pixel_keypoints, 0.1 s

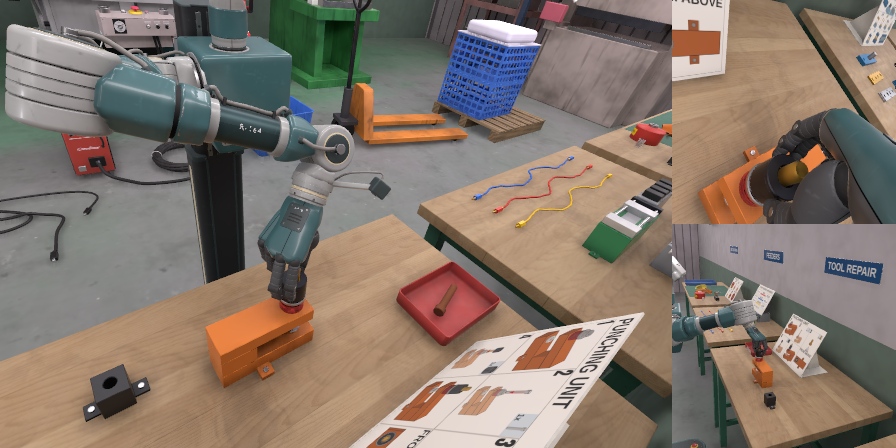R -70 95 586, -14 78 61, -37 53 -76, 36, tips 12 21 124, 24 72 125, 6 72 125, -10 43 56, -22 42 51. Base. Camera 593, 14 -78 -61

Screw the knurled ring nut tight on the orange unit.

R465498501466573489450594512t501501500i500499500m500499500r500500500l500500500 B500500500
